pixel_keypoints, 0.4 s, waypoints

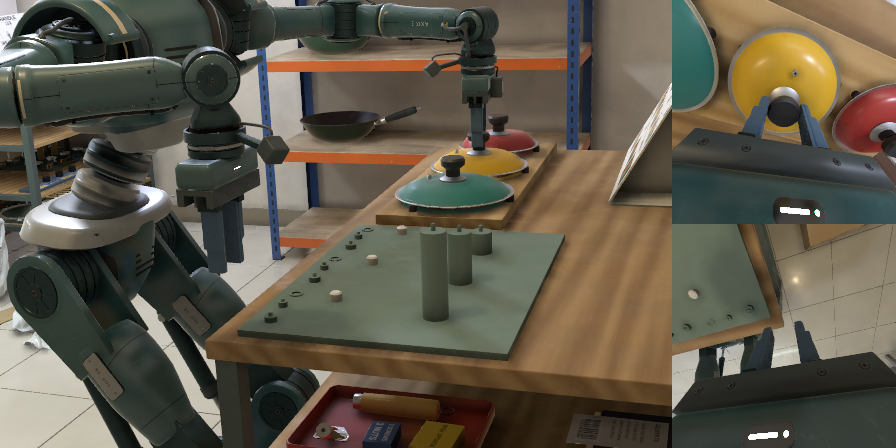R -127 38 1159, 6 96 27, -39 27 -88, 30. L 267 -161 1873, 5 96 27, 24 -27 93, 40. Base. Camera 461, -6 -96 -28

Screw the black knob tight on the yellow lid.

R381396500 L640276500652369490629374510
